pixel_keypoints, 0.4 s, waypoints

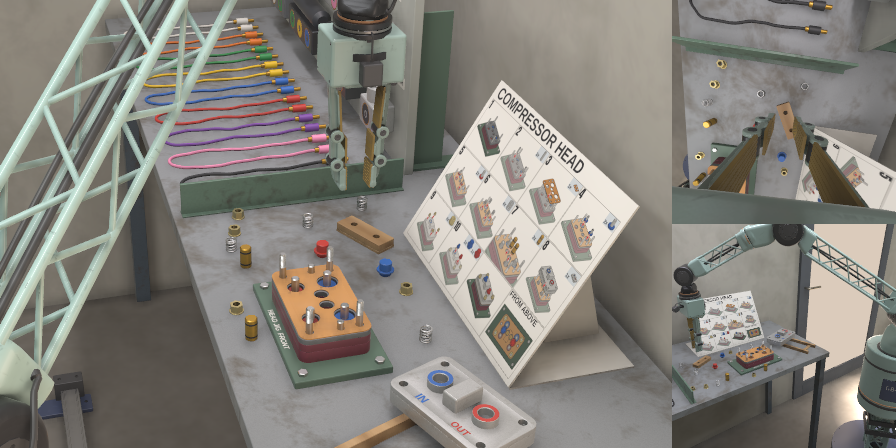R 31 -85 1765, -3 88 48, 96 -11 27, 37. Base. Camera 930, 3 -86 -50

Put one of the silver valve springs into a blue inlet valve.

R529325551511424551542418550 B500500500
